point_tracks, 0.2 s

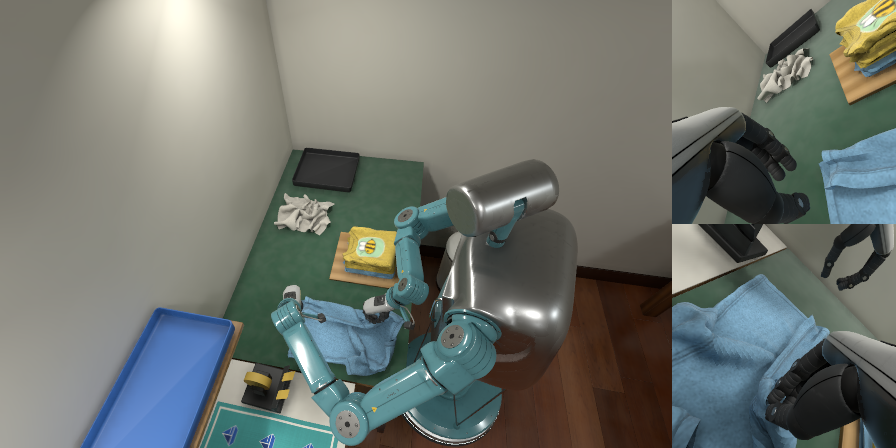R 130 307 1183, 12 64 76, -97 -9 23, 0, tips 15 41 123, 20 54 125, 4 53 123. L -122 263 1169, 4 56 83, 20 81 -55, 25, tips 15 -27 124, 21 -67 126, 4 -67 125. Base. Camera 1195, -5 -62 -78
0: (374.2, 301.2, 1.092)
1: (378.9, 319.5, 1.181)
2: (372.7, 318.5, 1.185)
3: (0.015, 0.041, 0.123)
4: (0.020, 0.054, 0.125)
5: (0.004, 0.053, 0.123)
10: (291.4, 290.6, 1.070)
11: (297.6, 312.8, 1.156)
12: (295.5, 299.5, 1.182)
13: (0.015, -0.027, 0.124)
14: (0.021, -0.067, 0.126)
15: (0.004, -0.067, 0.125)
base: (0.000, 0.000, 0.000)

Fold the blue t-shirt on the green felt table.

0: (374.2, 301.1, 1.090)
1: (378.8, 319.2, 1.180)
2: (372.6, 318.3, 1.184)
3: (0.017, 0.057, 0.116)
4: (0.020, 0.042, 0.120)
5: (0.004, 0.051, 0.122)
10: (291.4, 290.6, 1.070)
11: (297.6, 312.9, 1.156)
12: (295.4, 299.5, 1.182)
